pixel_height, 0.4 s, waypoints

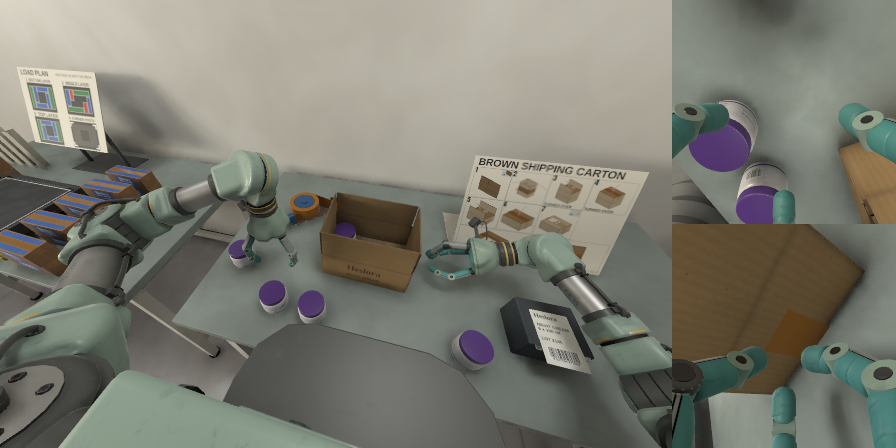R 268 516 364, -87 44 23, 43 90 -12, 28, tips 0 -22 146, 20 11 147, -19 11 147. L -154 470 354, 0 100 -1, 14 1 99, 85, tips 0 51 146, 44 -26 147, -44 -25 147. Base. Head 14 45. Camera 591, 0 72 70, 100 0 0

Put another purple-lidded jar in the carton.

R433260080501500500501i500500500m500500500 L275253126502500500500t500500500i500501500m499500500 B430494497
